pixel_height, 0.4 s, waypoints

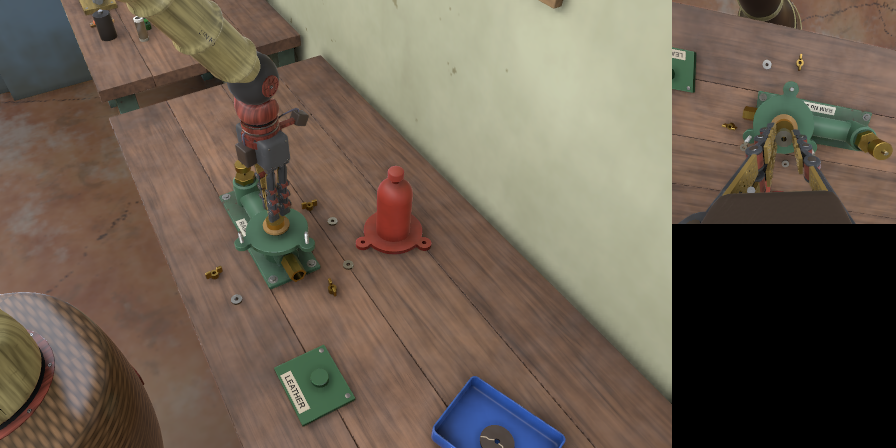R -148 753 779, 0 100 0, -65 0 76, 23. Camera 902, -3 72 69, 100 3 0

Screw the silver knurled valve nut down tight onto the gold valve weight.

R272204146500500500491
